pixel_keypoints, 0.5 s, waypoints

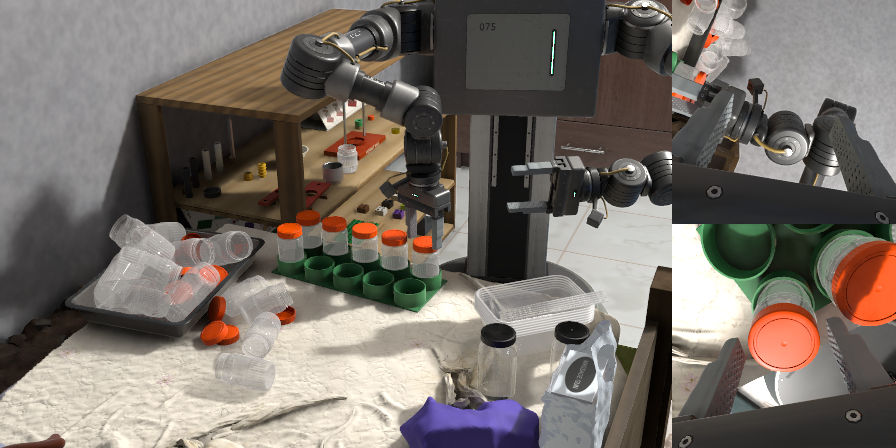R 187 29 1764, 6 89 44, -62 -31 72, 64. L 344 -66 1597, -100 6 -2, -4 -78 -62, 76. Base. Camera 923, -5 -90 -44

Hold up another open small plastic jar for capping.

R539435482559523480535504484 L739441500 B500500500
